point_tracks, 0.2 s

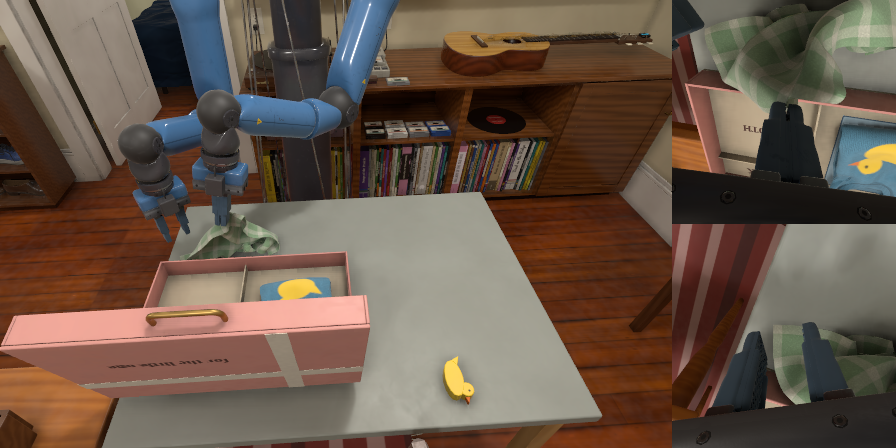R -364 16 870, 2 75 66, 78 -42 45, 32. L -236 -13 794, -14 82 56, 99 15 3, 1. Base. Camera 662, -2 -74 -68
0: (157.7, 187.3, 0.790)
1: (163.6, 235.0, 0.858)
2: (185.8, 225.2, 0.882)
10: (219.8, 164.5, 0.728)
11: (226.3, 217.5, 0.795)
12: (216.1, 216.0, 0.794)
base: (0.000, 0.000, 0.000)

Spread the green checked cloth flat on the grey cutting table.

0: (160.4, 192.5, 0.788)
1: (165.9, 238.8, 0.859)
2: (188.9, 230.4, 0.878)
10: (219.8, 164.5, 0.728)
11: (226.0, 217.5, 0.795)
12: (216.4, 216.1, 0.794)
